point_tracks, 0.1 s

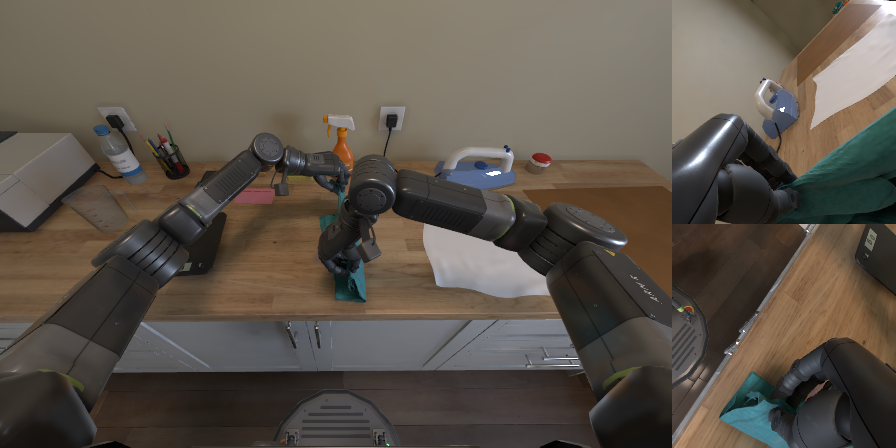R 30 96 536, 37 62 69, -93 22 30, 0, tips 16 42 122, 21 58 125, 4 57 124, -13 53 122, -28 55 109. L 10 -97 688, 37 44 81, -91 36 22, 0, tips 14 -37 125, 18 -53 126, 3 -53 126, -13 -47 122, -28 -49 110. Base. Head 0 48. Camera 1480, 0 -67 -74
0: (326.9, 234.8, 0.453)
1: (353.5, 267.0, 0.532)
2: (344.4, 268.6, 0.539)
3: (0.016, 0.042, 0.122)
4: (0.021, 0.058, 0.125)
5: (0.004, 0.057, 0.124)
6: (-0.013, 0.053, 0.122)
7: (-0.028, 0.055, 0.109)
10: (320.3, 159.2, 0.590)
11: (335.4, 189.0, 0.690)
12: (342.2, 186.2, 0.685)
13: (0.014, -0.037, 0.125)
14: (0.018, -0.053, 0.126)
15: (0.003, -0.053, 0.126)
16: (-0.013, -0.047, 0.122)
17: (-0.028, -0.049, 0.110)
base: (0.000, 0.000, 0.000)
head: (-0.001, 0.836)

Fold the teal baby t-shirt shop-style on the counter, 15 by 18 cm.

0: (322.5, 235.4, 0.454)
1: (350.9, 267.1, 0.533)
2: (342.2, 268.8, 0.539)
3: (0.017, 0.055, 0.117)
4: (0.021, 0.047, 0.121)
5: (0.005, 0.053, 0.123)
6: (-0.013, 0.054, 0.122)
7: (-0.027, 0.055, 0.109)
10: (317.0, 160.8, 0.592)
11: (333.6, 189.8, 0.691)
12: (340.1, 186.9, 0.686)
13: (0.017, -0.064, 0.115)
14: (0.019, -0.037, 0.120)
15: (0.004, -0.045, 0.122)
16: (-0.013, -0.048, 0.122)
head: (-0.004, 0.834)
